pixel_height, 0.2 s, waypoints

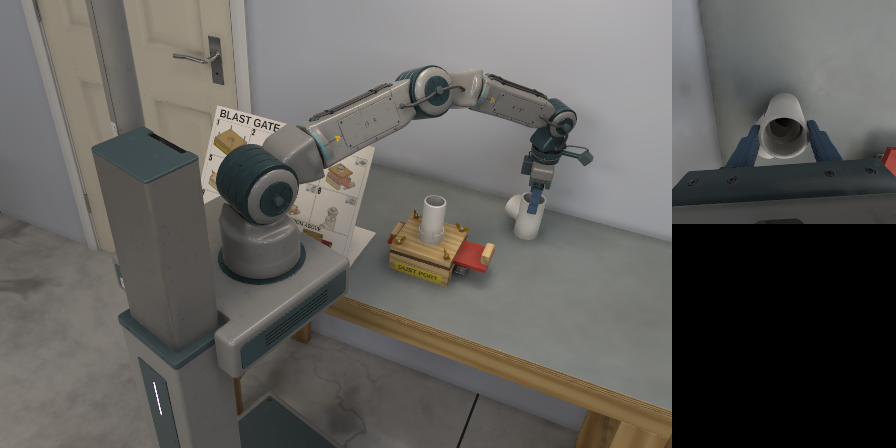R 495 848 1254, -1 100 1, -30 1 -95, 57. Base. Camera 944, 1 59 80, 100 -2 0

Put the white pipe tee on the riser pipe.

R530191125500487499489 B500500500
